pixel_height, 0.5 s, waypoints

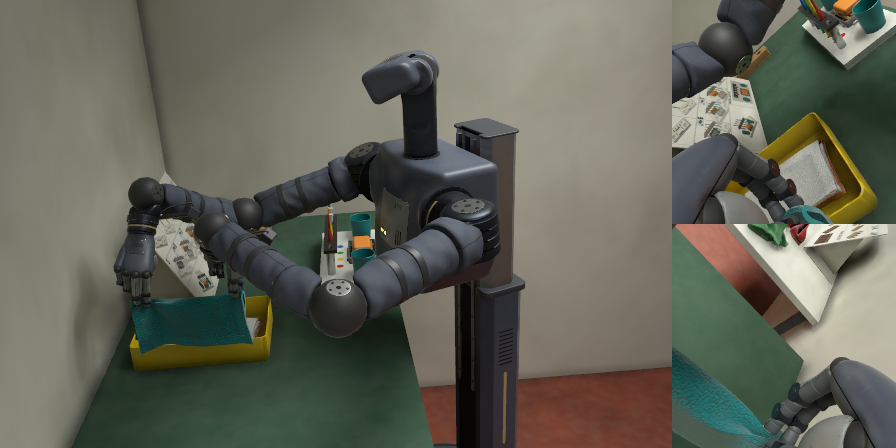R -457 699 1351, -18 98 5, 3 6 -100, 0, tips 17 41 124, 24 57 126, 6 54 124, -10 43 56, -22 41 51. L -264 700 1358, -4 100 5, 5 5 -100, 0, tips 15 -41 123, 24 -57 126, 5 -56 125, -10 -43 56, -22 -42 51. Base. Camera 906, -3 38 92, 100 7 0

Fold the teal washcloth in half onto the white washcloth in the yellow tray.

R150279209505501502500t501519492i498489496m499492496r500500500l501499501 L237272208506501503501t502484494i498510496m500510495r500500500l501501501 B500500500
